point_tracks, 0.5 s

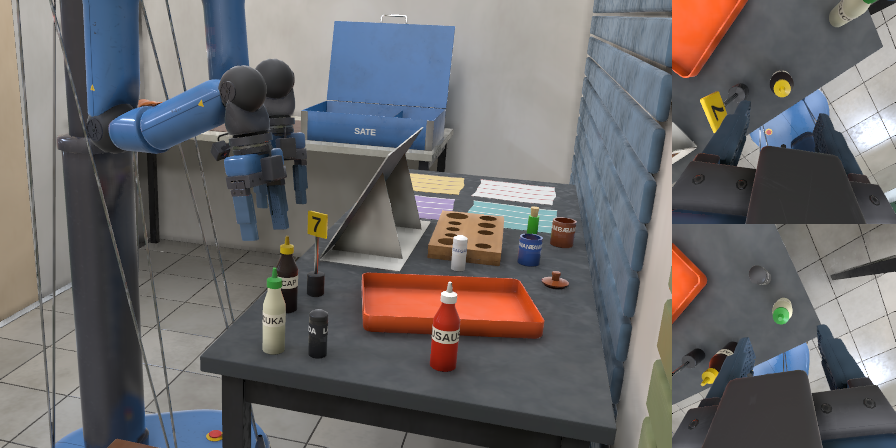R -115 6 1166, 14 97 17, -55 22 -81, 69. L -102 -46 1343, 6 99 11, -87 11 -48, 70. Base. Camera 568, 4 -96 -29
0: (252.4, 153.6, 1.145)
1: (281.0, 220.4, 1.202)
2: (246.6, 232.9, 1.130)
10: (276.1, 134.5, 1.329)
11: (258.7, 201.0, 1.321)
12: (302.0, 196.5, 1.364)
base: (0.000, 0.000, 0.000)

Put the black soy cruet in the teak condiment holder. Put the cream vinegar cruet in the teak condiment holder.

0: (259.6, 185.3, 1.158)
1: (285.4, 250.9, 1.210)
2: (256.3, 263.1, 1.147)
10: (280.2, 162.9, 1.335)
11: (266.3, 228.8, 1.330)
12: (302.7, 224.3, 1.366)
